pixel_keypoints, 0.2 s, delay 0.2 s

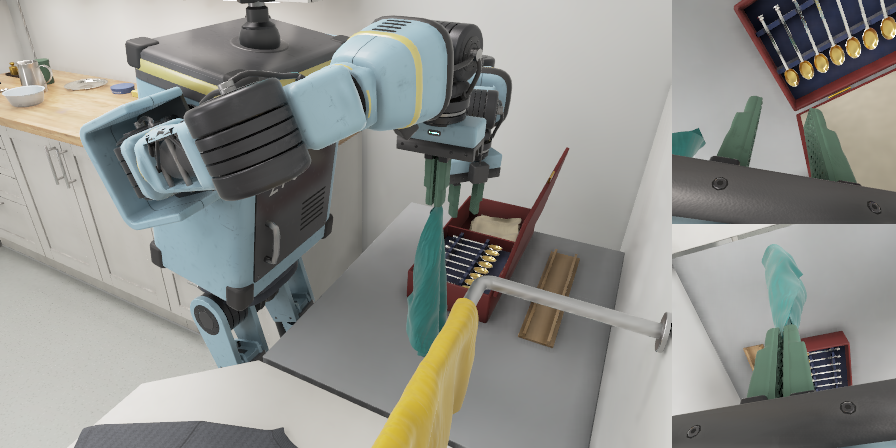R 147 -41 752, 3 86 51, -86 -24 46, 2. L 259 -31 1033, 2 86 51, 96 -16 24, 37. Base. Camera 750, -2 -86 -50

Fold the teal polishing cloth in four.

R604340500604460501593456498 B482500500
